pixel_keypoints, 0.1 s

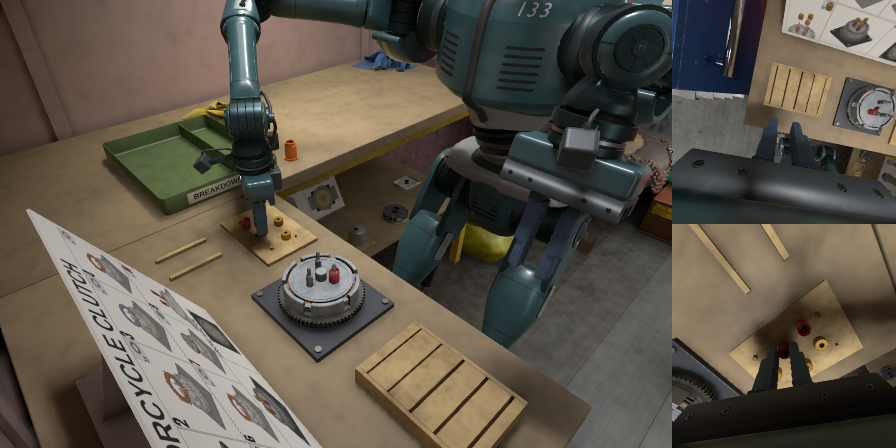R -142 0 822, 0 81 59, -31 -56 77, 16. L 204 38 450, -18 88 43, -67 -43 60, 18. Base. Camera 515, -1 -81 -58

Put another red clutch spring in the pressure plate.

R415399483424492488422479482 B500500500
